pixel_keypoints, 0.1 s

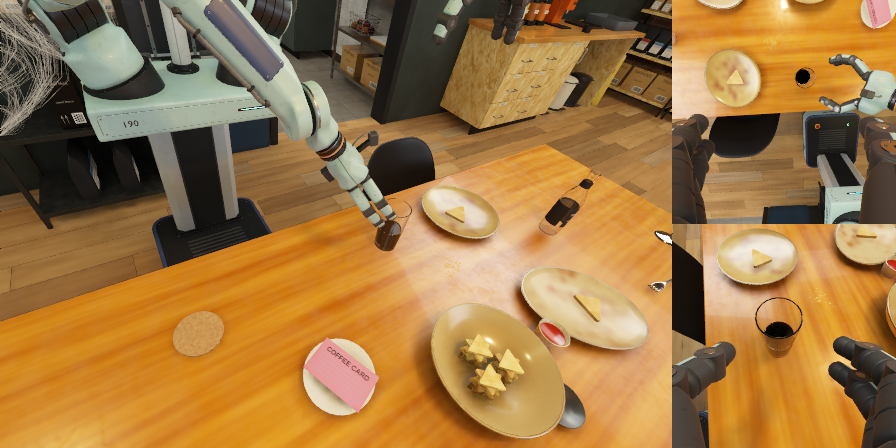R 89 -59 729, 53 48 70, 26 70 -67, 103, tips 0 -64 177, 15 62 178, -15 62 179. L 257 -353 572, -13 71 69, -84 29 -45, 152, tips 0 92 177, 15 -91 178, -15 -91 178. Camera 1383, 13 -71 -69

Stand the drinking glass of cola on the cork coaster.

R518425530534442527553495524t500500500i500500500m500500500 L671111500
